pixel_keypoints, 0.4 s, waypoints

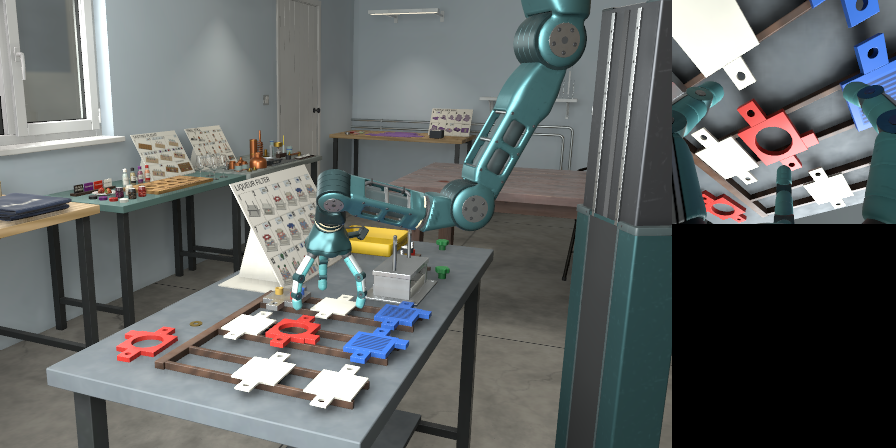R -18 147 1309, -2 97 23, 14 23 -96, 127, tips 0 -72 153, 62 36 153, -62 36 153. Base. Camera 1316, 1 -98 -22

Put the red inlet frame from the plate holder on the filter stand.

R459535480457602483463641476t500500500i500500500m500500500 B500500500
